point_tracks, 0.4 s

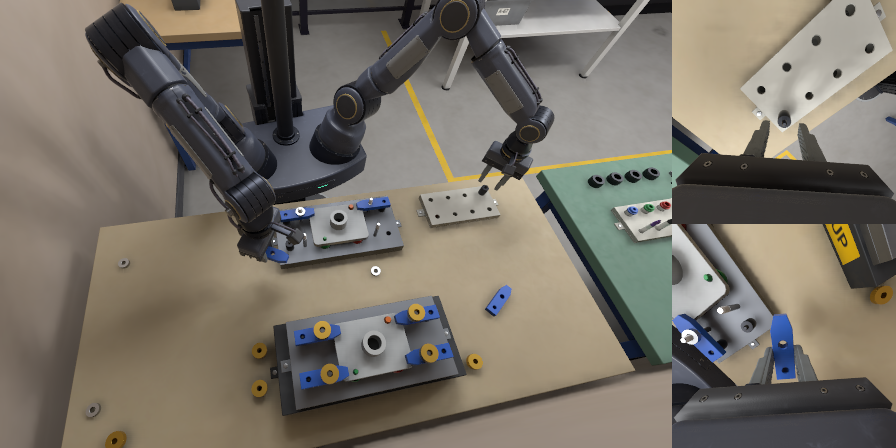R -165 63 776, -6 49 87, -31 82 -48, 28. L 458 -126 974, -6 49 87, -83 -51 23, 40. Base. Camera 833, 6 -50 -87
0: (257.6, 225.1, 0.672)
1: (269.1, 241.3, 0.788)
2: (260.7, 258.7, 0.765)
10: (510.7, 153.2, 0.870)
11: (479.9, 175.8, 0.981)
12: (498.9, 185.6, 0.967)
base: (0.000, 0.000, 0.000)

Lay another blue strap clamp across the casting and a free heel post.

0: (277.8, 209.9, 0.682)
1: (283.2, 232.7, 0.791)
2: (282.4, 240.1, 0.781)
10: (510.6, 153.2, 0.870)
11: (480.0, 175.9, 0.981)
12: (498.9, 185.6, 0.967)
base: (0.000, 0.000, 0.001)
